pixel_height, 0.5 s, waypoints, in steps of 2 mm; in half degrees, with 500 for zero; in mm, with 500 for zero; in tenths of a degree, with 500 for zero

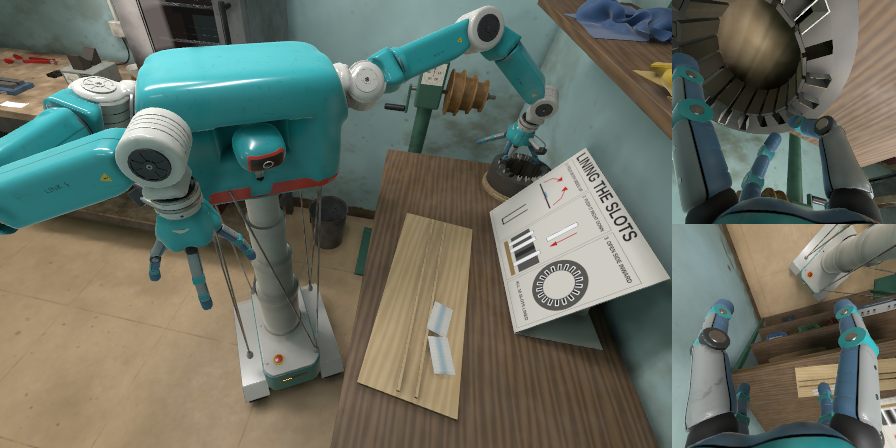R -197 421 322, 0 100 0, 95 0 31, 126, tips 0 -73 123, 72 0 123, 0 72 123, -72 0 123. L 588 593 937, -2 96 26, -40 23 -89, 16, tips 0 16 124, 96 0 108, 0 -14 124, -97 0 108. Base. Camera 1605, 2 71 71, 100 -3 0

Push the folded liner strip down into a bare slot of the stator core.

R203263592500500500500t500500500i500500500m500500500r500500500 L510159500518502483499t500499500i500500500m500500500r500500500 B500500500
